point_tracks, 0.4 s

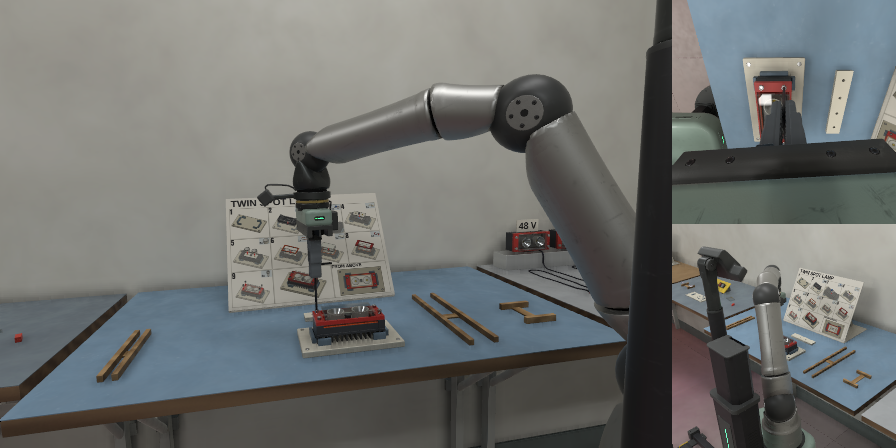R -40 89 733, 3 99 12, -26 -11 96, 4. Base. Camera 318, -3 -99 -13
0: (311.7, 207.3, 0.718)
1: (315.4, 271.1, 0.722)
2: (312.8, 268.3, 0.744)
base: (0.000, 0.000, 0.000)

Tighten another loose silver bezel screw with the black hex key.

0: (311.5, 204.4, 0.718)
1: (315.6, 268.0, 0.723)
2: (312.1, 265.8, 0.742)
